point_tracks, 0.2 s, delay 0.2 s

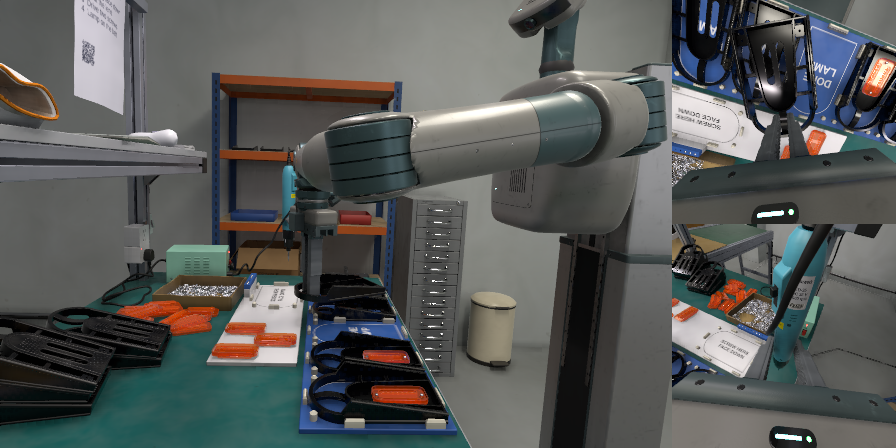R -134 -13 1198, -77 59 -23, -37 -13 92, 36. L -51 133 860, -3 99 13, 48 12 -87, 13. Base. Camera 328, 4 -99 -13
0: (320.7, 194.1, 1.226)
1: (290.6, 219.5, 1.172)
2: (285.3, 217.2, 1.224)
10: (311.1, 229.8, 0.845)
11: (313.5, 289.8, 0.846)
12: (306.6, 285.7, 0.875)
base: (0.000, 0.000, 0.000)

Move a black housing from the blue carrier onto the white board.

0: (321.1, 193.6, 1.226)
1: (290.5, 218.6, 1.177)
2: (286.1, 216.7, 1.219)
10: (292.1, 224.7, 0.904)
11: (294.7, 279.6, 0.915)
12: (287.1, 278.2, 0.924)
